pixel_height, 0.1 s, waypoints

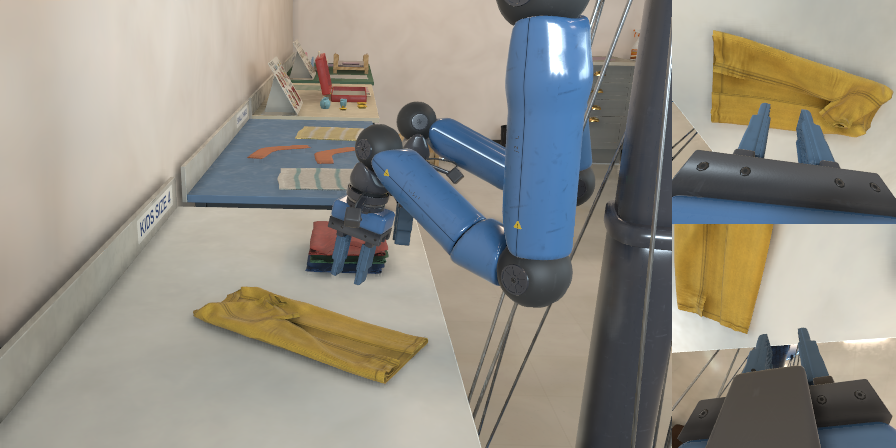R 135 447 1280, -10 98 -16, 1 16 99, 34. L 31 450 1106, -18 98 7, -88 -20 44, 34. Base. Camera 605, 1 31 95, 100 -2 0

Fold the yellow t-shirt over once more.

R405244152504474500503 L356278149498502495504 B500500500
